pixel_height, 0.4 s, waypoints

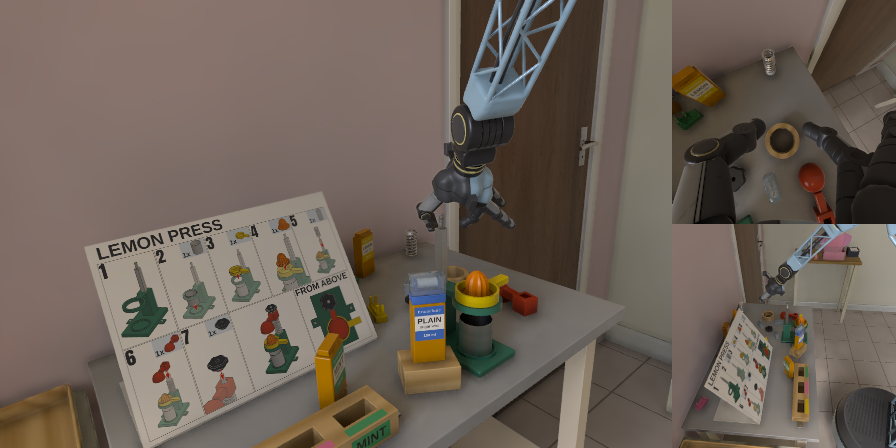R 230 308 932, -5 81 59, 100 0 9, 49, tips 0 -37 176, 30 125 157, 0 35 178, -30 125 157. Base. Camera 456, -2 30 95, 100 8 0

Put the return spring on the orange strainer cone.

R413216116525492503501t500500500i500500501m500500500r500500500 B500500500
